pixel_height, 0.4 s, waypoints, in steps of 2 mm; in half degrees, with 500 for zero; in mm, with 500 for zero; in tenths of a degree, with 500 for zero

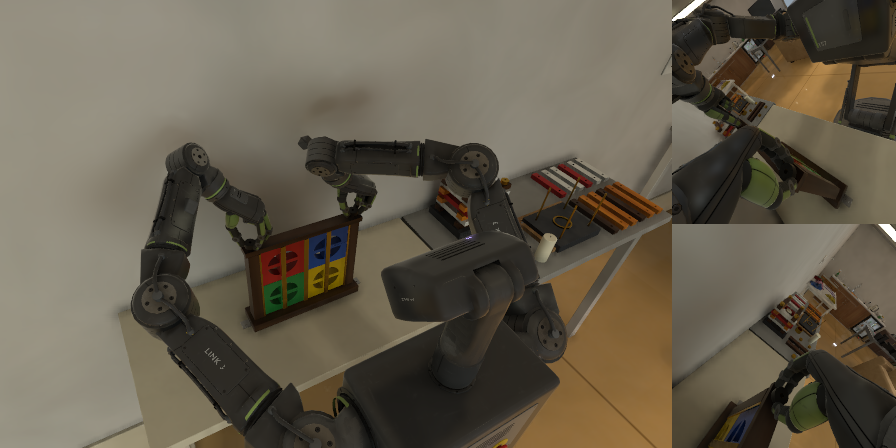R 77 694 853, 0 100 1, 83 0 55, 17, tips 13 30 124, 24 63 125, 5 62 125, -10 43 56, -22 42 51. L -156 694 724, 1 100 0, -100 1 -2, 17, tips 15 -30 124, 24 -61 126, 6 -63 126, -10 -43 56, -22 -42 51. Base. Camera 1736, 3 66 75, 100 -5 0

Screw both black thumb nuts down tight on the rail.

R351208521499478500509t500495500i500505500m500505500r500500500l501500500 L248241521499477501509t500505500i500494500m500495500r500500500l500500500 B500500500
